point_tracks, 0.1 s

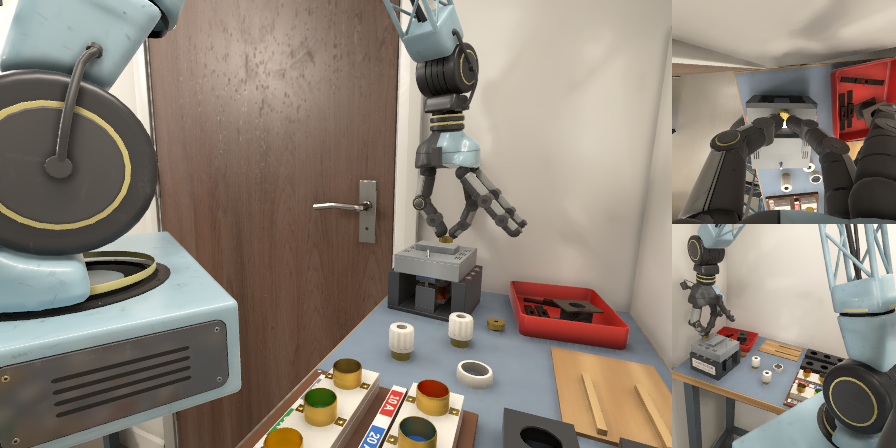R 213 3 708, 7 97 22, 83 7 -56, 2, tips 0 -13 176, 30 120 161, 0 12 180, -30 121 161. Camera 264, 0 -99 -17
0: (446.3, 161.5, 0.682)
1: (440.9, 224.4, 0.714)
2: (452.3, 225.2, 0.702)
3: (0.000, -0.013, 0.176)
4: (0.030, 0.120, 0.161)
5: (0.000, 0.012, 0.180)
6: (-0.030, 0.121, 0.161)

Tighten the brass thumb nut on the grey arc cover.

0: (447.1, 164.1, 0.690)
1: (441.7, 226.9, 0.717)
2: (450.2, 228.1, 0.700)
3: (0.000, -0.002, 0.171)
4: (0.030, 0.114, 0.166)
5: (0.000, -0.010, 0.169)
6: (-0.030, 0.115, 0.166)
